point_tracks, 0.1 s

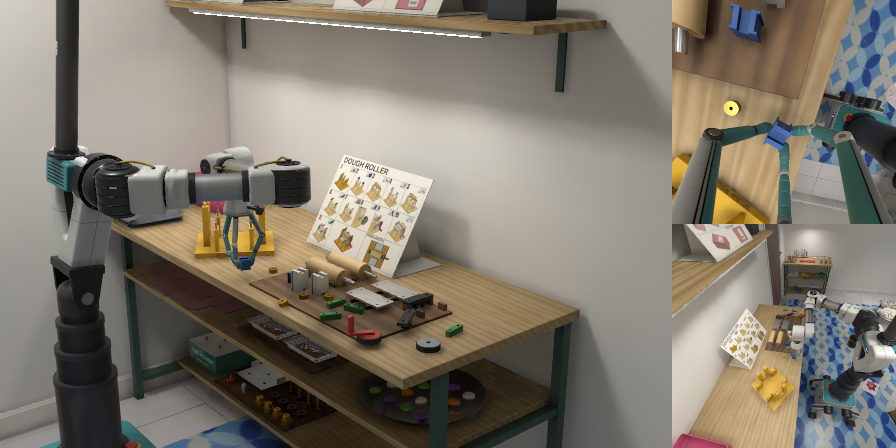R -267 109 2422, 1 96 30, -93 12 -36, 27, tips 0 -27 200, 14 9 199, -14 9 199. Base. Camera 1663, -1 -96 -29
0: (238.2, 221.1, 2.386)
1: (247.9, 260.9, 2.430)
2: (231.9, 263.1, 2.414)
3: (0.000, -0.027, 0.200)
4: (0.014, 0.009, 0.199)
5: (-0.014, 0.009, 0.199)
base: (0.000, 0.000, 0.000)

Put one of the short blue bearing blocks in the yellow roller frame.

0: (237.9, 218.3, 2.386)
1: (245.2, 258.5, 2.427)
2: (234.1, 260.0, 2.416)
3: (0.000, -0.018, 0.198)
4: (0.014, 0.003, 0.199)
5: (-0.014, 0.003, 0.199)
